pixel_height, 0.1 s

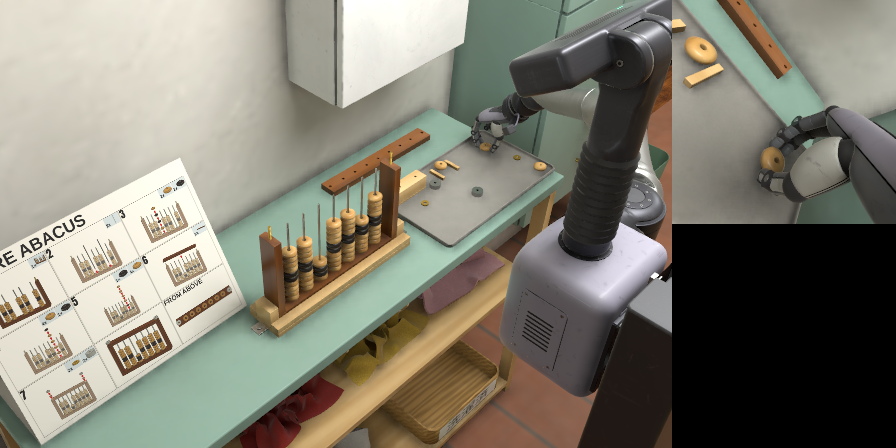R 342 1065 1473, 0 100 0, -70 0 72, 22, tips 13 22 104, 20 56 105, 6 57 105, -8 34 53. Base. Camera 1086, 0 66 75, 100 0 0

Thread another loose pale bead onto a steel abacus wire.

R486135047500500500485t500503500i500499499m500499499r500501498 B500500500
